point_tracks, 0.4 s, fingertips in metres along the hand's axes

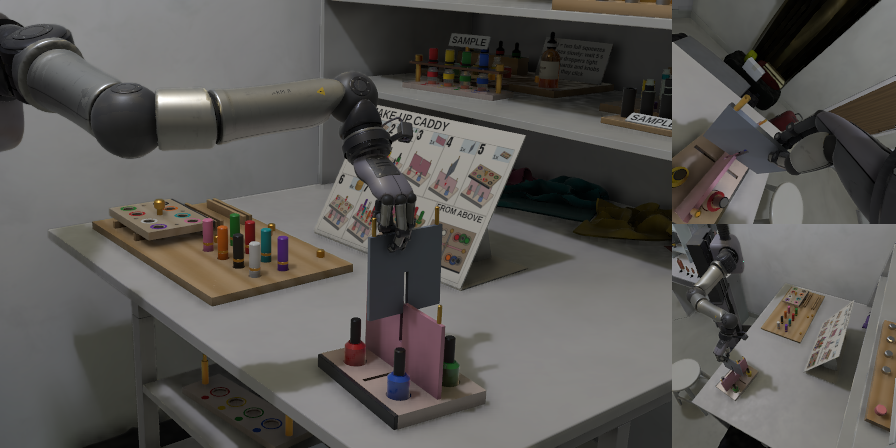R 76 24 1132, 0 95 30, 45 27 -85, 1, tips 12 30 104, 21 43 105, 5 45 105, -9 36 47. Base. Camera 1327, 2 -96 -30
0: (395.2, 151.1, 1.096)
1: (389.6, 238.8, 1.140)
2: (397.5, 243.3, 1.123)
3 thumb: (0.012, 0.030, 0.104)
4 index: (0.021, 0.043, 0.105)
5 middle: (0.005, 0.045, 0.105)
6 ring: (-0.009, 0.036, 0.047)
base: (0.000, 0.000, 0.000)

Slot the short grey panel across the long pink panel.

0: (394.5, 161.0, 1.099)
1: (389.2, 248.1, 1.144)
2: (396.9, 252.6, 1.126)
3 thumb: (0.016, 0.051, 0.095)
4 index: (0.017, 0.032, 0.100)
5 middle: (0.005, 0.038, 0.102)
